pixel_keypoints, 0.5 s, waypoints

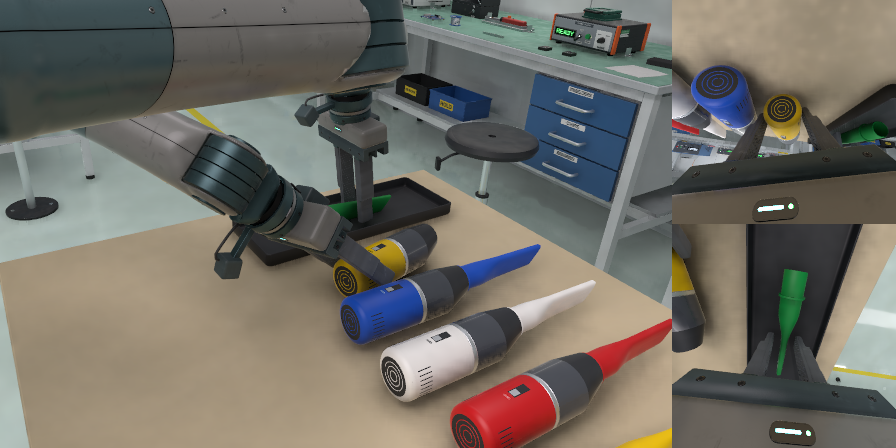R 35 -27 990, 8 84 54, -54 -42 73, 38. L 38 64 799, 60 45 66, -68 -15 72, 65. Camera 466, 4 -88 -47

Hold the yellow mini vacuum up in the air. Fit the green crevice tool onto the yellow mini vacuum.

R518365493525467508518460479 L471497492509550486546565500
